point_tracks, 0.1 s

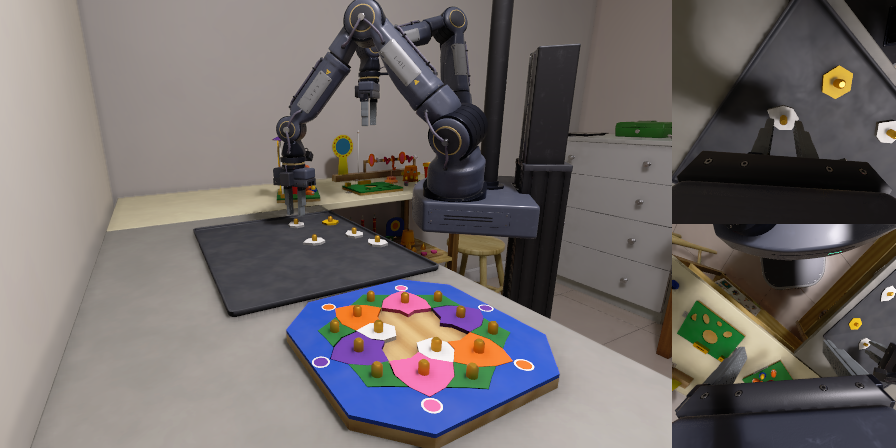R 109 -334 1259, 2 96 27, -30 27 -92, 110. L -113 -37 1080, 2 96 27, 87 11 -47, 28. Base. Camera 304, -2 -96 -27
0: (368.3, 81.9, 1.226)
1: (372.4, 120.5, 1.318)
2: (363.6, 121.4, 1.199)
10: (292.7, 167.1, 1.048)
11: (302.0, 210.8, 1.069)
12: (288.0, 209.1, 1.092)
base: (0.000, 0.000, 0.000)

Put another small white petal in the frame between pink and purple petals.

0: (368.3, 82.0, 1.226)
1: (372.4, 120.5, 1.318)
2: (363.6, 121.4, 1.199)
10: (292.6, 167.7, 1.049)
11: (301.9, 211.3, 1.071)
12: (287.8, 209.6, 1.093)
